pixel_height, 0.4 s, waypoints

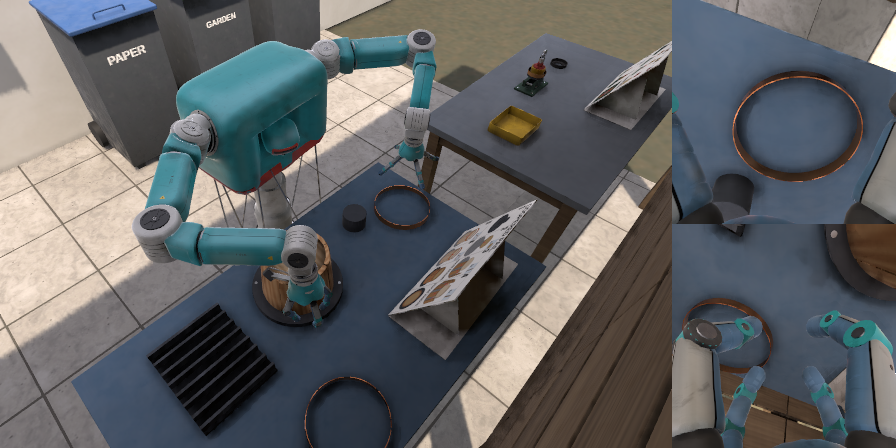R -54 868 472, 6 99 -13, 89 1 46, 50, tips 0 -32 123, 32 0 123, 0 31 123, -32 0 123. L 256 958 1064, 2 100 4, 95 -3 32, 126, tips 0 105 99, 104 0 100, 0 -104 100, -104 0 100. Base. Camera 1067, 1 76 65, 100 -1 0

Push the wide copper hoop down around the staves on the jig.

R317353144501566485501t500500499i500500499m500501500r500500499 L405192075501486499500t500500500i501500499m500498498r498500498 B500500500
